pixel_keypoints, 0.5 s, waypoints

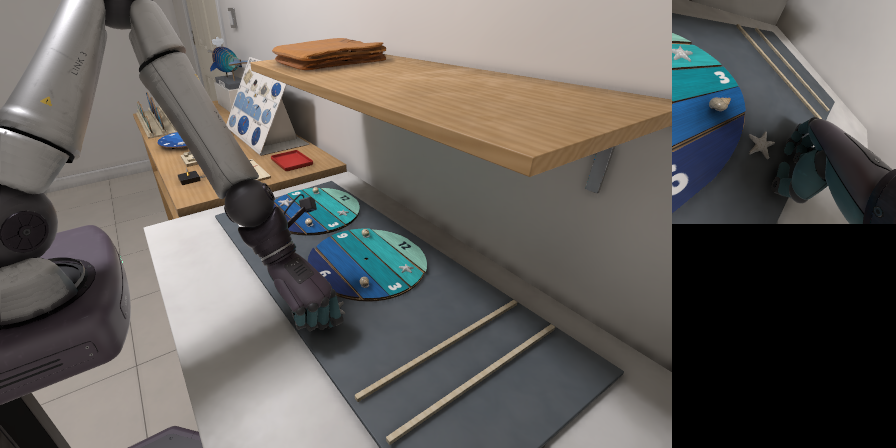R -33 172 661, 5 85 52, 75 31 -58, 4, tips 17 32 103, 19 60 103, 7 44 68, -10 40 61, -21 40 55. Base. Camera 492, -4 -86 -52

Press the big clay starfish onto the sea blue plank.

R474564497476642495484649500t500499503i500496505m500500506r500500506l500499505 B500500500
